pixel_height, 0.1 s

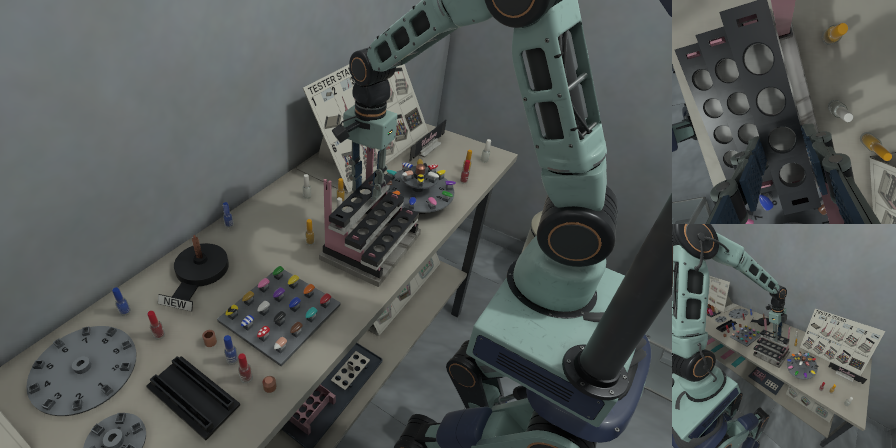R 69 643 886, 0 100 1, -83 0 55, 38. Base. Camera 796, 0 65 76, 100 0 0

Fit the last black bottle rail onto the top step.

R366188142500500500492 B500500500
